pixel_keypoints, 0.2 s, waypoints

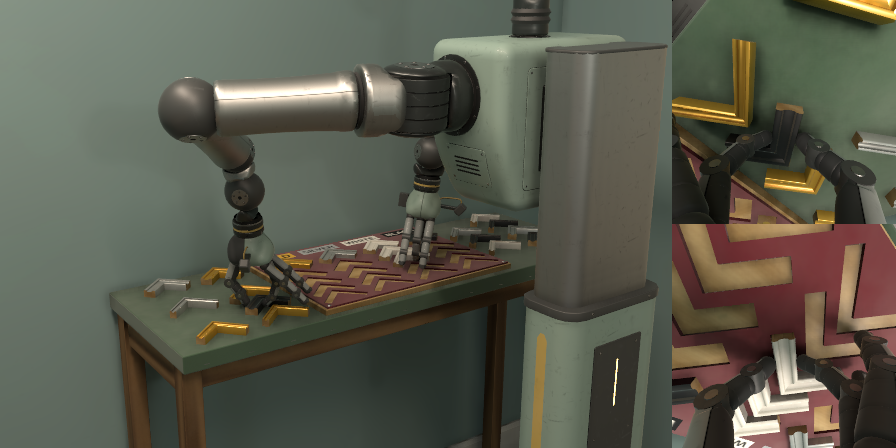R 187 63 1945, -11 96 26, -23 23 -95, 21, tips 0 -18 144, 23 77 145, 0 21 146, -23 80 145. L -161 150 1700, 5 91 40, -99 0 12, 23, tips 0 21 145, 23 -102 129, 0 -20 147, -23 -102 129. Base. Camera 636, -1 -96 -28

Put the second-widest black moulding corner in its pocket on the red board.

R587464500581535502579544498t500495500i500500500m500503500r500500500 L414529500413610499426610501t500482492i500506505m500528487r500506505 B500500500
